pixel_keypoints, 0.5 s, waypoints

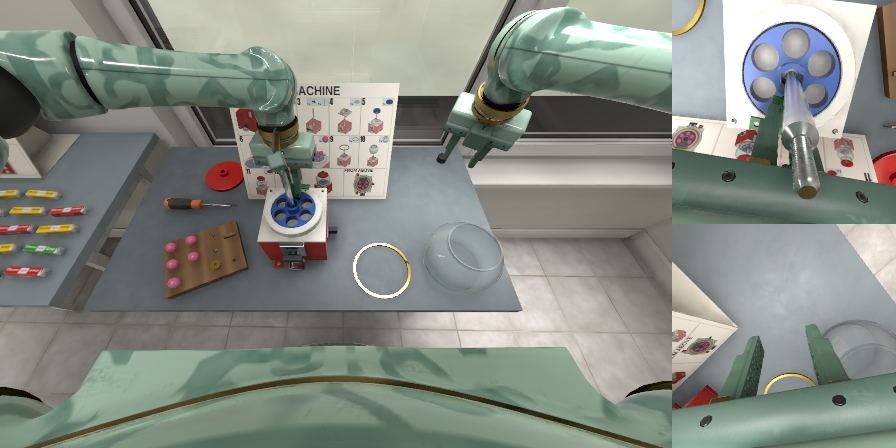R 262 -142 470, 11 33 94, 87 43 -25, 42. L -94 -83 498, 3 59 80, -99 -9 10, 11. Base. Head 0 60. Camera 559, 0 -50 -86

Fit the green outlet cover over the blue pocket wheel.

R655329499608390499638406501 L443372509451443505460443510 B500500500
